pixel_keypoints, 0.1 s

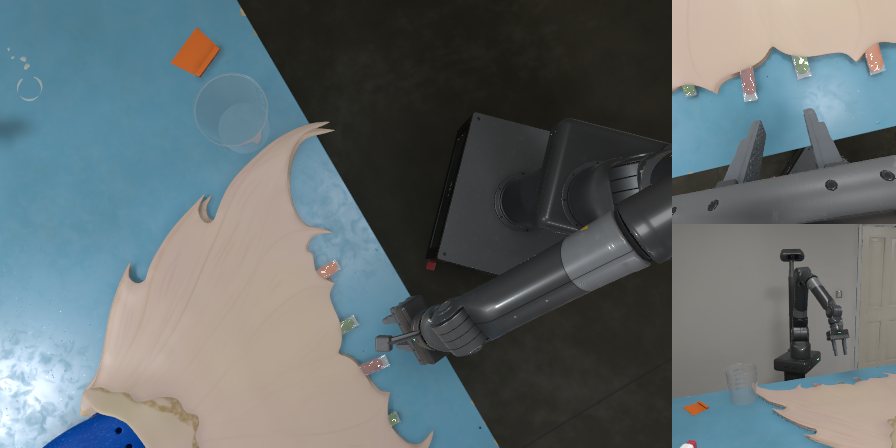R 115 205 997, -33 23 91, -48 -87 5, 43. Camera 1145, -1 -7 -100

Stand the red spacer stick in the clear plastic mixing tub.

R581686543556709536543666537
